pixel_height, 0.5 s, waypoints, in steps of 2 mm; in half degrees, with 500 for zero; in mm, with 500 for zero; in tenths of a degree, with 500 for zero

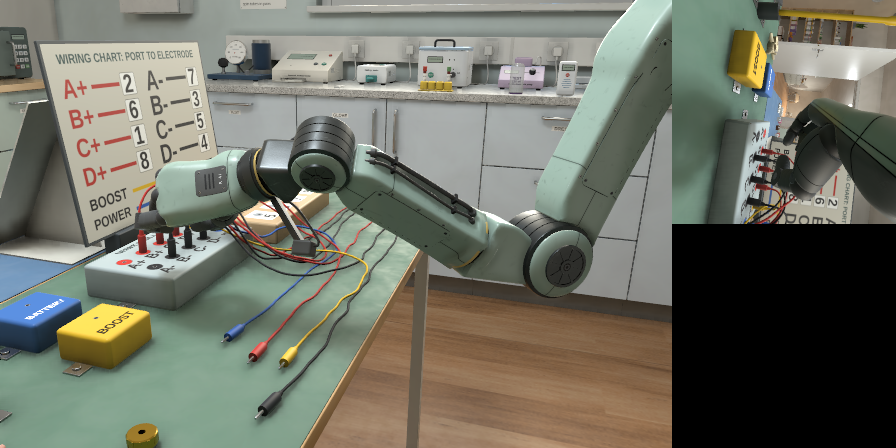R -215 253 774, -40 53 75, -91 -12 -40, 9, tips 21 36 129, 24 76 131, 8 53 84, -13 49 75. Base. Camera 1084, 0 30 95, 100 -1 0

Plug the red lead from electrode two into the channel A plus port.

R204226425438518486499t500501499i500501500m500500506r500500503 B500500500
